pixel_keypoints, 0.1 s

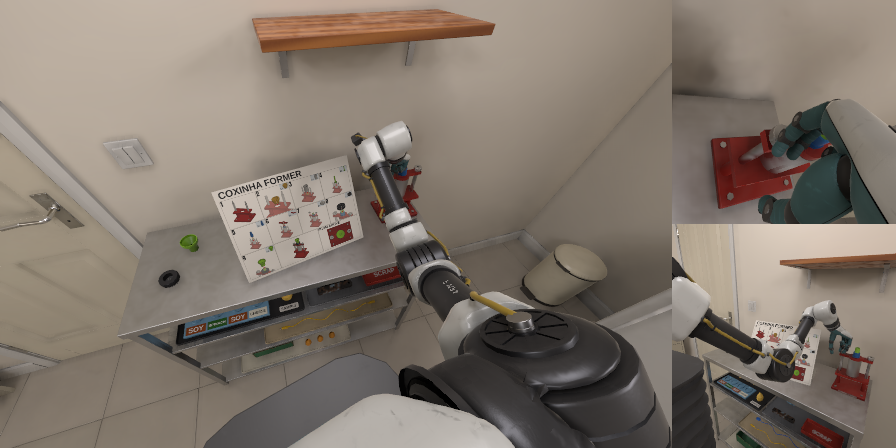R 169 -151 801, 1 67 74, 36 -70 62, 40, tips 15 17 124, 24 68 124, 5 76 125, -10 40 66, -21 39 60. Base. Head -27 48. Camera 698, 0 -67 -74

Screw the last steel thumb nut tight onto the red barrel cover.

R553382505544440501549421508t500499500i504517502m500502500r500500500l500500500 B500500500
